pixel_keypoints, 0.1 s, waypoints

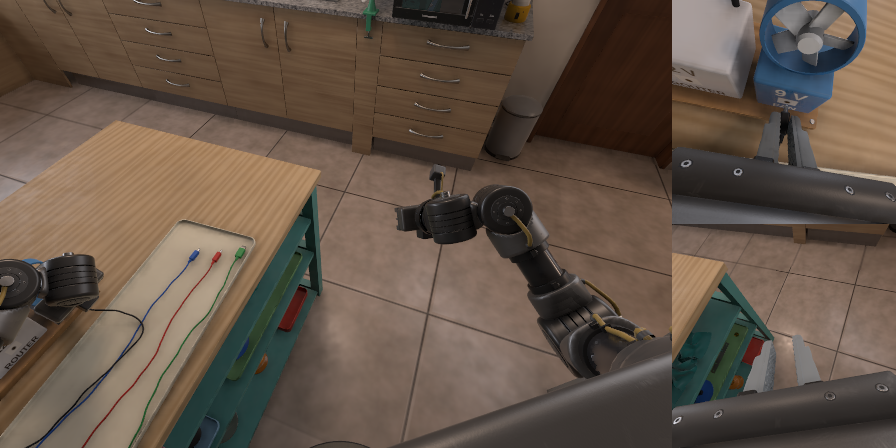R 169 -23 764, -12 -7 99, 98 -14 11, 22. L -571 164 711, -59 33 73, 34 -72 61, 11. Camera 713, 0 -64 -77

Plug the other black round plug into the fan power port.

R592487500 L233597501238605497230617506
